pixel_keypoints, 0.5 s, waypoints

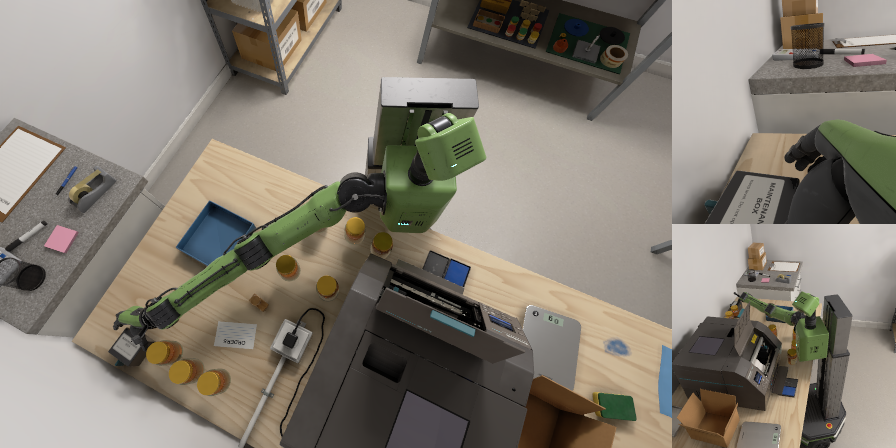R -618 341 1061, -32 76 56, -84 -50 21, 96, tips 15 -12 123, 21 106 124, 4 107 125, -13 107 122. Base. Camera 1172, -2 -35 -94

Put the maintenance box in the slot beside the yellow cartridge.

R299633524310689514283658513t499501500i500500500m500500500r500500500 B500500500
